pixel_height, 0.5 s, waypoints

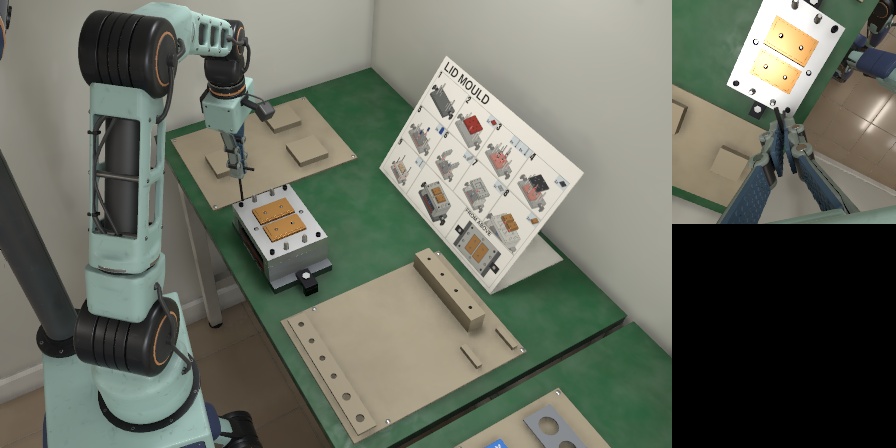R -180 881 972, 1 100 -1, -29 -1 -96, 4. Base. Camera 1059, 1 73 68, 100 -1 0

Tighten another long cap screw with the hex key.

R233166179500383501496 B500500500
